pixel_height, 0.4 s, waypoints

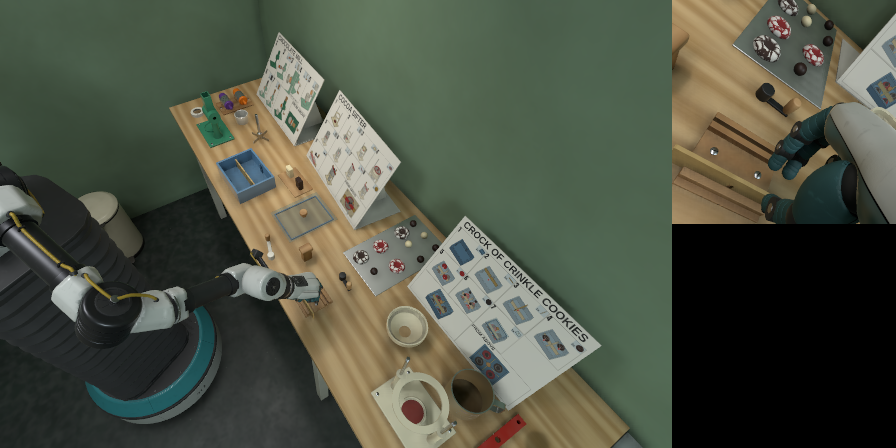R -87 989 488, 0 100 0, 88 0 48, 19, tips 15 30 125, 24 64 125, 6 64 126, -10 40 66, -21 38 59. Base. Camera 1072, 0 80 60, 100 0 0

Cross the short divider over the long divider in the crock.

R305301041500495499500t500500500i500500500m500500500r500500500l500500500 B500500500
